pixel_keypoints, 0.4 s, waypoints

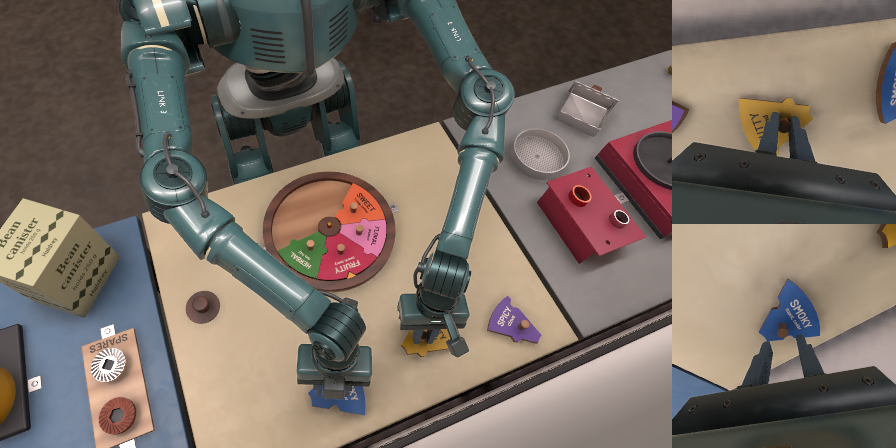R -6 278 766, -4 64 77, 100 4 2, 34. L 164 211 849, -1 64 77, -100 2 -3, 15. Base. Camera 871, 3 -47 -88

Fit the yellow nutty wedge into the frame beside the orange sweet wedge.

R498699500480742500511744500 L602601445584654451596653450
